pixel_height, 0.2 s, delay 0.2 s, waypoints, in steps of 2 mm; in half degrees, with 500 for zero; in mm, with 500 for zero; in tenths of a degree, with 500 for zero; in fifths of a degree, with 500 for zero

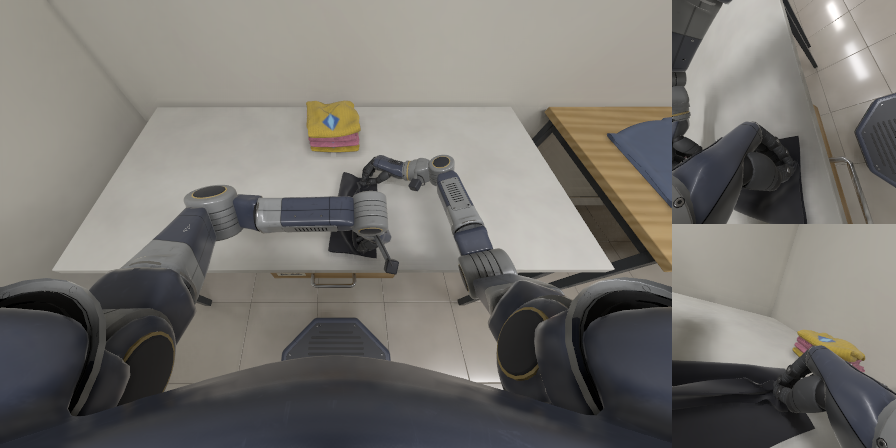R 96 585 499, -57 82 0, -65 -46 60, 0, tips 19 45 124, 23 52 126, 7 44 123, -13 47 122, -28 49 109. L 75 585 256, -42 91 0, -83 -38 -40, 0, tips 15 -43 124, 20 -53 124, 5 -52 127, -13 -48 122, -27 -49 109. Base. Head 0 60. Camera 1415, 0 87 50, 100 0 0

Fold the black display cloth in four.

R364181415500500500501t501532481i496476488m498495497r500501500l501501500 L362248414500500500500t505466481i499516492m500513493r500500500l500499500 B500500500 E500499
